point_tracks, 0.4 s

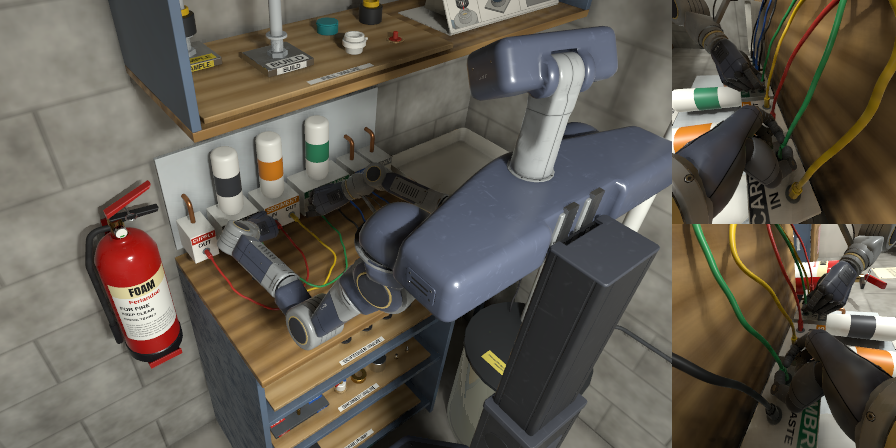R -62 -41 1546, -45 14 88, -80 38 -47, 2, tips 22 34 107, 19 57 107, 7 45 63, -10 43 56, -22 42 51. L -221 34 1457, -41 13 90, -83 35 -43, 0, tips 22 -35 107, 19 -56 106, 7 -45 62, -10 -43 56, -22 -42 51. Base. Camera 1040, 1 -76 -65
0: (332.2, 201.9, 1.440)
1: (317.1, 207.8, 1.551)
2: (311.0, 210.6, 1.541)
3: (0.022, 0.034, 0.107)
4: (0.019, 0.057, 0.107)
5: (0.007, 0.045, 0.063)
6: (-0.010, 0.043, 0.056)
7: (-0.022, 0.042, 0.051)
10: (268.5, 230.1, 1.349)
11: (252.2, 236.6, 1.453)
12: (258.8, 233.9, 1.461)
13: (0.022, -0.035, 0.107)
14: (0.019, -0.056, 0.106)
15: (0.007, -0.045, 0.062)
16: (-0.010, -0.043, 0.056)
17: (-0.022, -0.042, 0.051)
base: (0.000, 0.000, 0.000)

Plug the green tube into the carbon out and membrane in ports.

0: (335.9, 198.2, 1.425)
1: (321.1, 204.0, 1.537)
2: (313.7, 207.3, 1.525)
3: (0.023, 0.030, 0.108)
4: (0.018, 0.060, 0.107)
6: (-0.011, 0.042, 0.056)
7: (-0.021, 0.041, 0.051)
10: (269.5, 227.1, 1.330)
11: (248.8, 235.4, 1.428)
12: (262.8, 229.6, 1.447)
13: (0.017, -0.020, 0.107)
14: (0.016, -0.076, 0.107)
15: (0.006, -0.044, 0.072)
16: (-0.010, -0.041, 0.062)
17: (-0.021, -0.040, 0.057)
